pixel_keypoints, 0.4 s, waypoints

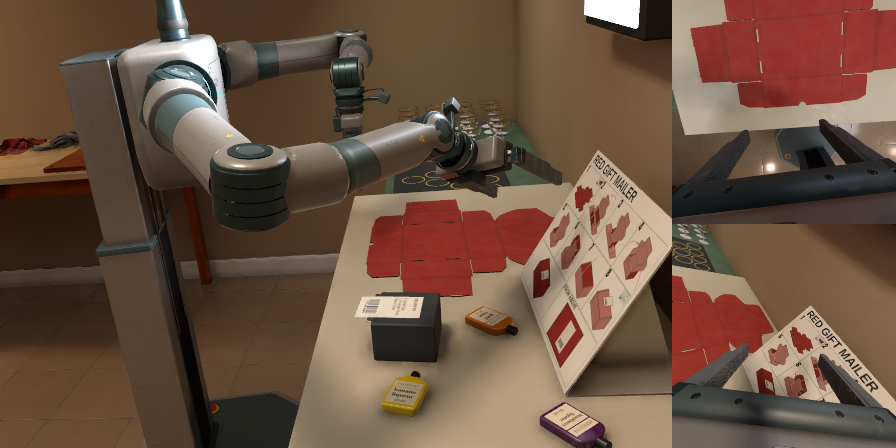R 344 -74 1188, 77 25 59, 63 -13 -77, 128. L 54 -117 1613, 11 93 36, -4 36 -93, 128. Base. Camera 632, -11 -93 -36

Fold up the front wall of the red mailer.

R632430532629467534673524537 L516359500 B499501500
